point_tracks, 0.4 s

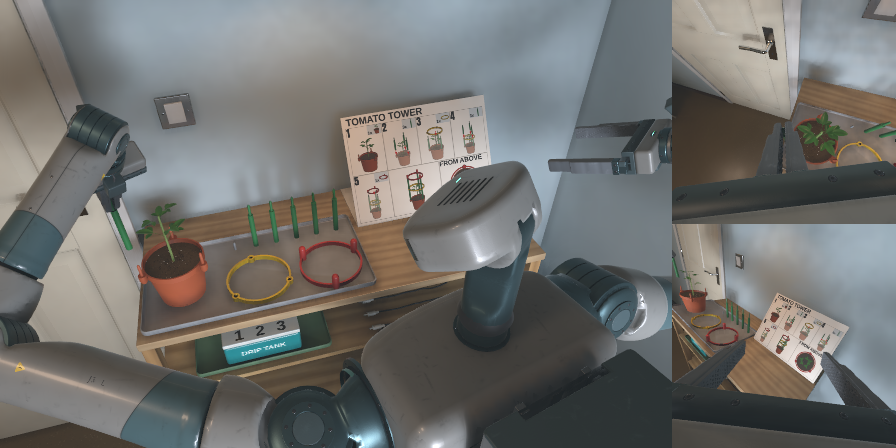R 478 -155 1006, -67 -8 74, 64 -56 52, 128. L -447 -41 976, -33 37 87, 76 -44 48, 6. Base. Camera 881, -5 -77 -63
0: (634.0, 145.4, 0.918)
1: (553.6, 165.5, 0.968)
2: (582.0, 130.5, 1.045)
10: (105.0, 174.5, 0.871)
11: (115.8, 199.4, 0.982)
12: (103.2, 204.9, 0.969)
base: (0.000, 0.000, 0.000)

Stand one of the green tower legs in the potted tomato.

0: (634.0, 145.5, 0.918)
1: (553.6, 165.5, 0.967)
2: (582.1, 130.4, 1.044)
10: (111.3, 191.6, 0.893)
11: (120.2, 214.7, 1.002)
12: (110.4, 219.1, 0.992)
